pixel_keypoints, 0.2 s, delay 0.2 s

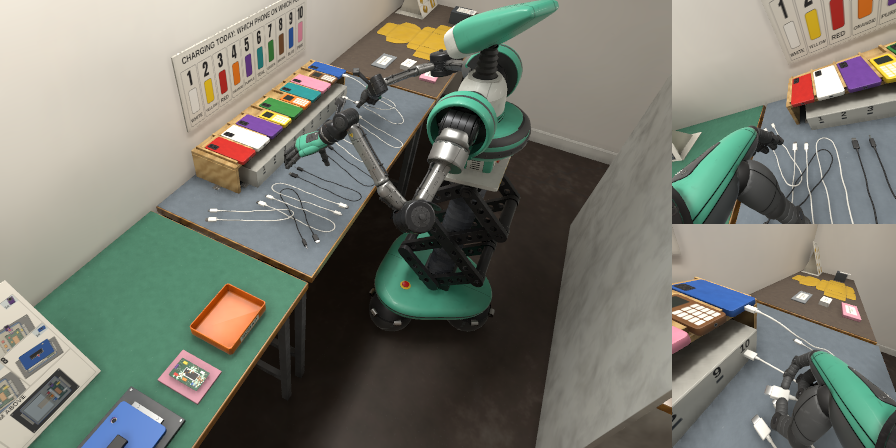R 101 -513 1838, -46 49 74, 37 -65 66, 4, tips 19 33 106, 21 59 108, 7 45 63, -10 42 56, -22 42 51. L -86 -193 1314, -5 56 83, 100 8 1, 96, tips 15 12 123, 21 -106 124, 4 -106 125, -13 -107 122, -28 -104 102. Base. Camera 1014, 6 -70 -72

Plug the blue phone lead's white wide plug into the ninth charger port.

R525295512511326515512324510t501512494i500487492m500501499r500501499l500500499 L471363500 B500500500
